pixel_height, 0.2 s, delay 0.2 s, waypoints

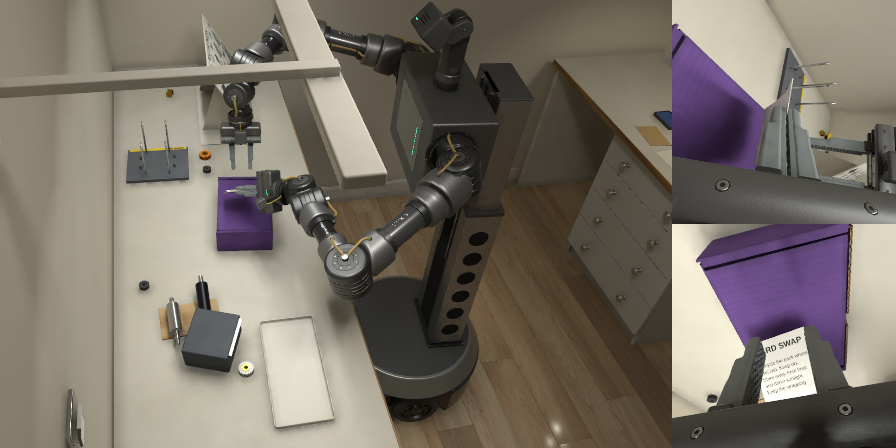R -186 1175 1463, 3 96 -27, 99 0 12, 36. L -173 1168 1342, -82 38 42, -11 -83 55, 0. Base. Camera 1341, 5 69 72, 100 -7 0

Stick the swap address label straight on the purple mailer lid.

R241164165 L242184162499511498499 B500500500
